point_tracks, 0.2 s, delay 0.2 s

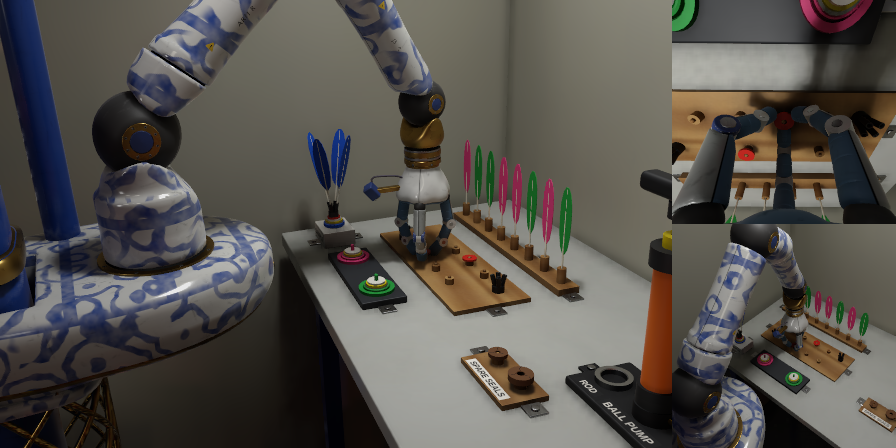R 150 42 1158, 6 94 34, 25 -35 90, 20, tips 0 -18 147, 16 9 147, -15 9 147. Base. Camera 475, -6 -94 -35
0: (421.8, 180.2, 1.116)
1: (421.0, 251.9, 1.140)
2: (424.1, 243.1, 1.176)
3: (0.000, -0.018, 0.147)
4: (0.016, 0.009, 0.147)
5: (-0.015, 0.009, 0.147)
base: (0.000, 0.000, 0.000)

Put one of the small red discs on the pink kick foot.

0: (421.7, 177.0, 1.115)
1: (421.6, 247.2, 1.144)
2: (423.6, 241.6, 1.167)
3: (0.000, -0.016, 0.146)
4: (0.011, 0.006, 0.145)
5: (-0.011, 0.007, 0.145)
